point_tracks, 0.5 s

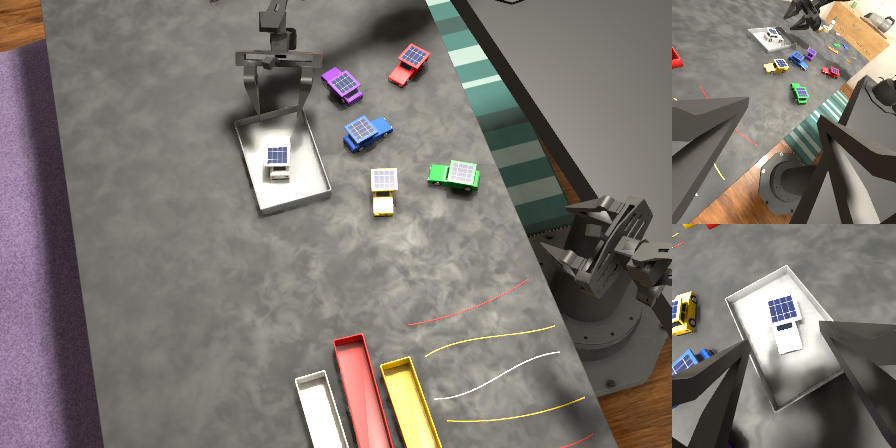R -102 -202 1614, -3 97 25, -100 -3 2, 66. L 329 9 1329, -62 -24 75, 59 -77 24, 66. Camera 2202, -5 -49 -87
0: (278.4, 40.5, 1.584)
1: (301.8, 110.1, 1.613)
2: (253.4, 108.6, 1.615)
10: (631.4, 250.1, 1.238)
11: (576.0, 206.3, 1.339)
12: (545.0, 251.9, 1.318)

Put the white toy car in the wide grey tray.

0: (280.0, 2.1, 1.551)
1: (298.3, 75.6, 1.577)
2: (248.9, 70.3, 1.576)
10: (631.3, 250.1, 1.238)
11: (576.0, 206.3, 1.339)
12: (544.9, 251.8, 1.318)
